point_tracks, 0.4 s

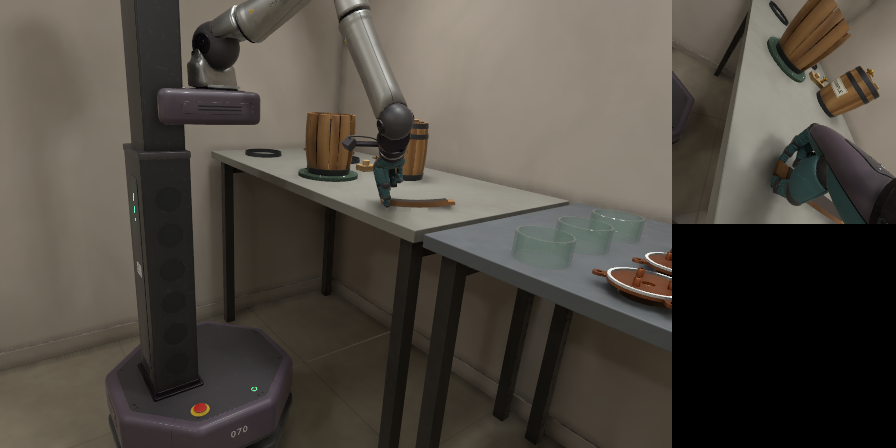R 125 -62 1102, 11 93 34, -10 -33 94, 11, tips 15 28 124, 16 65 125, 6 44 74, -10 40 66, -21 40 59. Base. Camera 1073, 6 -95 -29
0: (380.1, 152.1, 1.061)
1: (385.0, 200.3, 1.088)
2: (382.5, 196.9, 1.117)
3: (0.015, 0.028, 0.124)
4: (0.016, 0.065, 0.125)
5: (0.006, 0.044, 0.074)
6: (-0.010, 0.040, 0.066)
7: (-0.021, 0.040, 0.059)
base: (0.000, 0.000, 0.000)

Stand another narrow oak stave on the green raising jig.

0: (382.3, 141.2, 1.054)
1: (386.4, 189.5, 1.085)
2: (384.7, 187.5, 1.104)
3: (0.016, 0.040, 0.122)
4: (0.017, 0.054, 0.123)
5: (0.006, 0.044, 0.071)
6: (-0.010, 0.040, 0.063)
7: (-0.021, 0.040, 0.056)
